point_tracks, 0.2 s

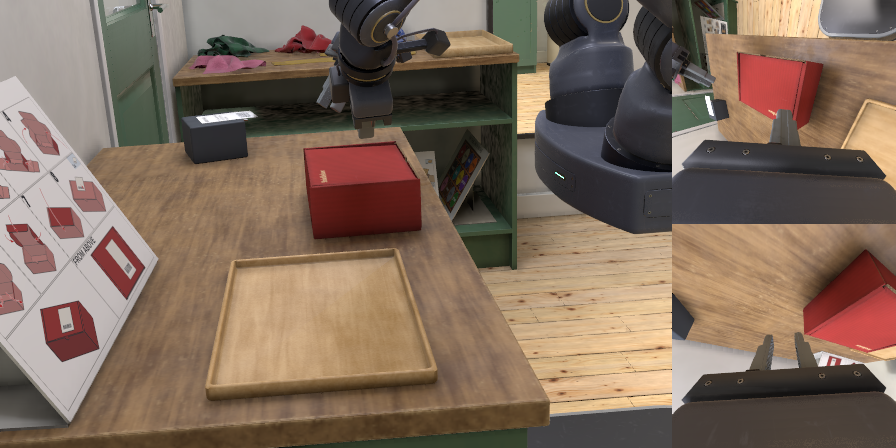R -8 -212 1498, -47 88 -2, 59 30 -75, 30. L 40 -129 1153, 2 51 86, 13 85 -51, 0. Base. Camera 407, -6 -95 -31
0: (363.0, 40.3, 1.500)
1: (322.0, 98.1, 1.517)
2: (338.8, 103.7, 1.479)
10: (365.8, 67.0, 1.050)
11: (365.9, 132.8, 1.148)
12: (363.6, 120.9, 1.158)
base: (0.000, 0.000, 0.000)

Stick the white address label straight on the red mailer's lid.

0: (358.6, 40.0, 1.530)
1: (314.3, 93.5, 1.547)
2: (332.5, 102.1, 1.515)
10: (363.2, 54.0, 1.061)
11: (362.7, 127.1, 1.151)
12: (360.9, 115.9, 1.163)
